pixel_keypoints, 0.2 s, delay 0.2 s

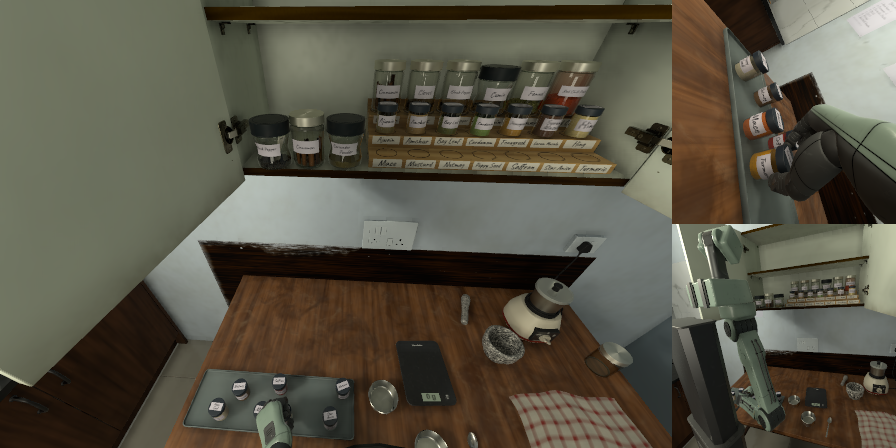R -163 593 775, 22 35 91, -65 -65 40, 25, tips 19 26 149, 20 87 150, 8 53 79, -13 49 70. Base. Head 24 38. Camera 1004, 0 -79 -62

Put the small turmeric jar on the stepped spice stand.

R428790471450777478444762472t501515497i502486497m500500497r500502497 B500500500
